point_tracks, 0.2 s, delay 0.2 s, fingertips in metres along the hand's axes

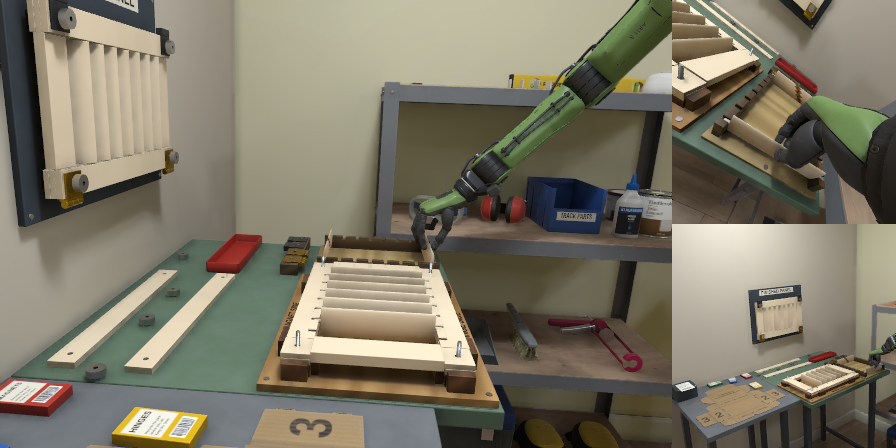R 221 48 1213, -16 96 23, -99 -17 2, 8, tips 15 35 124, 23 58 126, 6 59 125, -10 40 66. Base. Camera 364, 4 -97 -23
0: (438.5, 193.9, 1.185)
1: (434.0, 244.1, 1.213)
2: (422.3, 242.1, 1.214)
3 thumb: (0.015, 0.035, 0.124)
4 index: (0.023, 0.058, 0.126)
5 middle: (0.006, 0.059, 0.125)
6 ring: (-0.010, 0.040, 0.066)
base: (0.000, 0.000, 0.000)

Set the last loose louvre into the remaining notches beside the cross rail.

0: (438.4, 193.8, 1.185)
1: (432.3, 243.7, 1.213)
2: (423.9, 242.3, 1.214)
3 thumb: (0.015, 0.039, 0.125)
4 index: (0.023, 0.052, 0.125)
5 middle: (0.006, 0.052, 0.125)
